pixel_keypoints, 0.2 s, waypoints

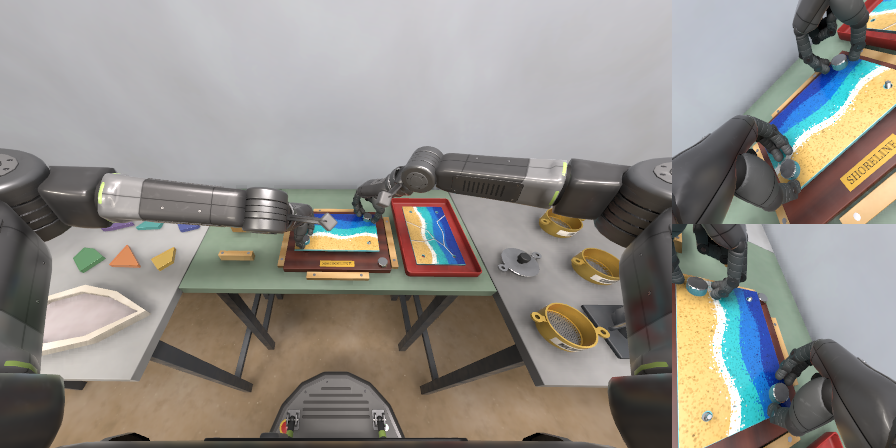R 89 -24 636, 0 67 74, -73 -51 46, 30, tips 15 24 124, 24 69 125, 6 70 125, -10 41 65, -22 40 58. L -81 35 582, 0 67 74, -19 73 -66, 31, tips 15 -24 125, 24 -70 125, 6 -70 125, -10 -40 66, -22 -39 59. Base. Head 0 46. Camera 526, 0 -66 -75

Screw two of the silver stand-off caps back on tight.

R535434501540489506520480496t500500500i500499500m500500500r500499500l500500501 L462468500468528504468510496t500500500i500500500m500501500r500500500l501500501 B500500500
